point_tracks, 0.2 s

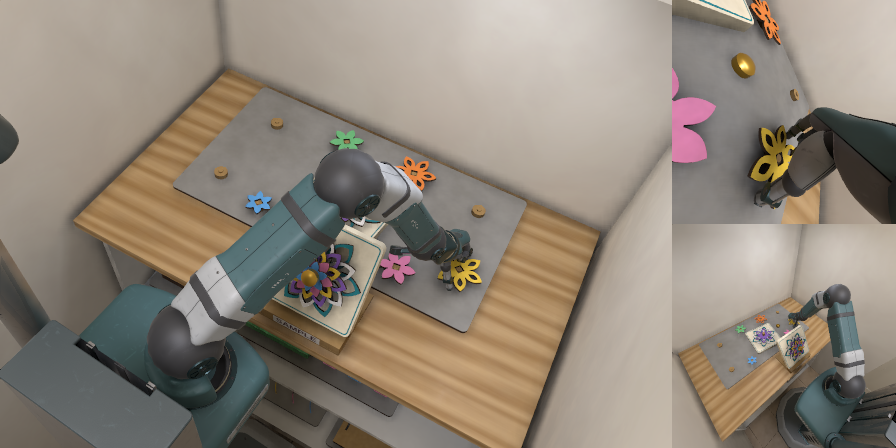R 271 97 1416, 27 71 66, 51 -68 52, 59, tips 15 -4 124, 15 97 125, 7 43 74. Base. Camera 1209, 7 -59 -81
0: (449.6, 228.9, 1.337)
1: (450.3, 280.0, 1.395)
2: (465.0, 254.3, 1.437)
3: (0.015, -0.004, 0.124)
4: (0.015, 0.097, 0.125)
5: (0.007, 0.043, 0.074)
base: (0.000, 0.000, 0.000)

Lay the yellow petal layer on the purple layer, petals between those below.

0: (449.7, 228.9, 1.337)
1: (450.5, 279.7, 1.396)
2: (465.0, 254.3, 1.437)
3: (0.015, -0.001, 0.124)
4: (0.015, 0.094, 0.125)
5: (0.007, 0.044, 0.073)
